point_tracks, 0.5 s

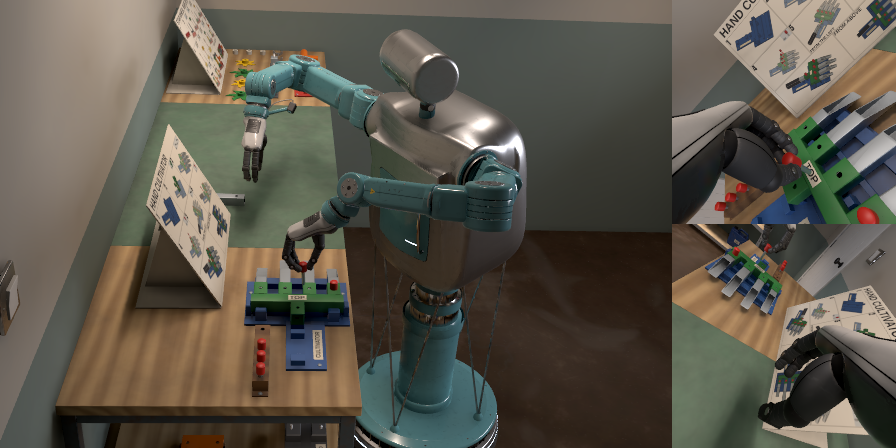R -209 -136 2179, -5 86 50, -20 49 -85, 47, tips 15 15 125, 24 78 126, 6 78 126. L -70 88 1834, -5 86 50, 100 2 7, 9, tips 15 -35 124, 24 -59 125, 6 -58 125. Base. Camera 1137, 5 -86 -50
0: (254.2, 127.8, 2.118)
1: (257.8, 164.9, 2.207)
2: (250.5, 176.1, 2.150)
3: (0.015, 0.015, 0.125)
4: (0.024, 0.078, 0.126)
5: (0.006, 0.078, 0.126)
10: (304.7, 215.6, 1.774)
11: (309.4, 263.6, 1.835)
12: (296.2, 263.3, 1.833)
13: (0.015, -0.035, 0.124)
14: (0.024, -0.059, 0.125)
15: (0.006, -0.058, 0.125)
base: (0.000, 0.000, 0.000)

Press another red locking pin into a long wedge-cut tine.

0: (254.4, 127.7, 2.118)
1: (257.9, 164.8, 2.207)
2: (250.7, 176.0, 2.150)
3: (0.015, 0.016, 0.125)
10: (312.2, 218.1, 1.811)
11: (314.8, 264.8, 1.872)
12: (305.8, 264.6, 1.871)
13: (0.017, -0.052, 0.118)
14: (0.021, -0.048, 0.121)
15: (0.006, -0.050, 0.121)
